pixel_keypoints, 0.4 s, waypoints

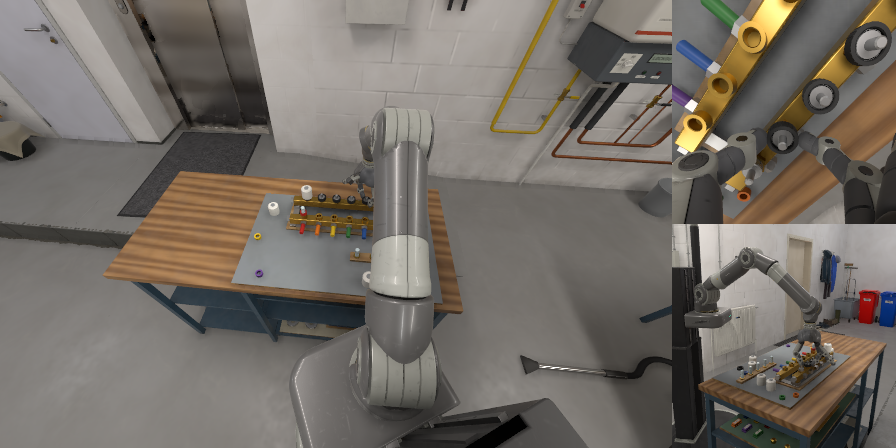R 126 -107 1069, 1 63 78, -50 -67 55, 33, tips 0 -30 176, 30 122 159, 0 26 178, -30 120 161. Base. Head -22 51. Camera 861, 0 -63 -77

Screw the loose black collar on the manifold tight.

R532426500528464503531456496t500511497i500487510m500486496r500489507 B500500500
